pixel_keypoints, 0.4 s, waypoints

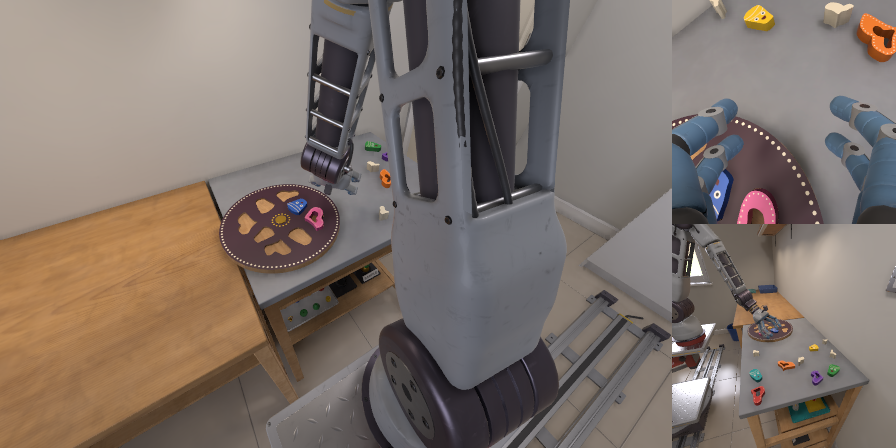R 0 -123 717, 7 0 100, 97 25 -7, 78, tips 18 -47 147, 18 47 147, -18 47 147, -18 -47 147. Camera 517, 0 -70 -72

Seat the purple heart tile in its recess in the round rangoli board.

R535374644514395617546405623t500500500i500501500m500500500r500500500
